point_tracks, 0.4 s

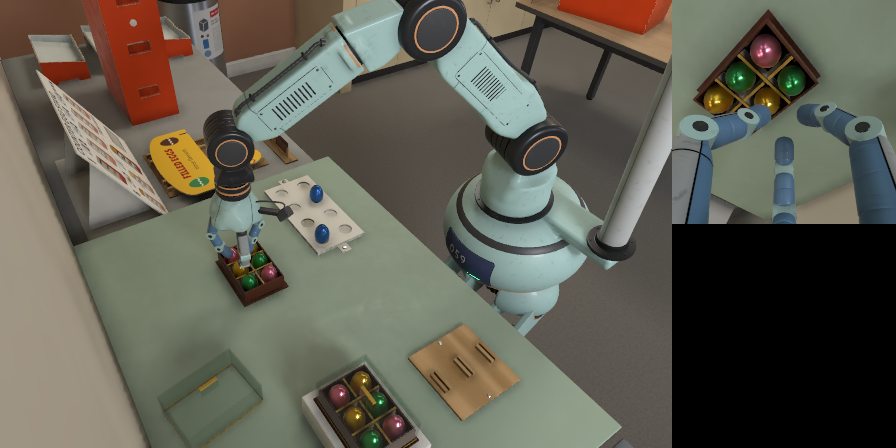R -183 54 968, -6 74 67, -62 50 -60, 27, tips 0 -21 146, 19 11 147, -18 11 147. Base. Camera 800, 3 -74 -68
0: (233.9, 203.3, 0.887)
1: (247.7, 245.1, 0.982)
2: (229.6, 258.3, 0.954)
3: (0.000, -0.021, 0.146)
4: (0.019, 0.011, 0.147)
5: (-0.018, 0.011, 0.147)
base: (0.000, 0.000, 0.000)

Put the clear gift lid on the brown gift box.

0: (226.8, 225.0, 0.839)
1: (238.5, 265.5, 0.936)
2: (225.5, 283.3, 0.902)
3: (0.000, -0.022, 0.146)
4: (0.018, 0.011, 0.147)
5: (-0.019, 0.011, 0.147)
